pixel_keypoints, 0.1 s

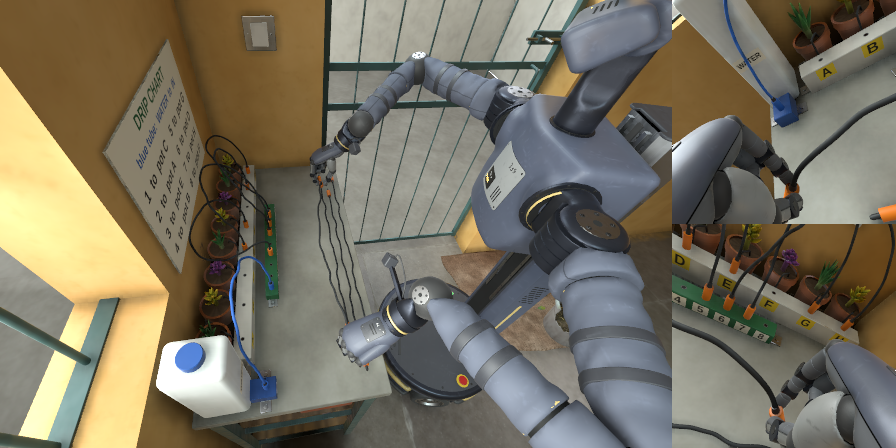R -46 -136 969, -6 74 66, -100 -5 -4, 1, tips 15 36 124, 16 60 125, 7 45 62, -10 44 56, -22 42 51. L 33 258 637, -14 62 77, 92 -20 33, 1, tips 15 -35 124, 17 -59 126, 6 -45 63, -10 -43 55, -22 -42 50. Base. Camera 751, 6 -66 -75

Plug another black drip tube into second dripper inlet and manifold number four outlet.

R487378490488433476485433476t502510497i502489496m500500500r500500500l500500500 L524647469513665486507669489t502486495i502514495m500500500r500500500l501500500 B500500500
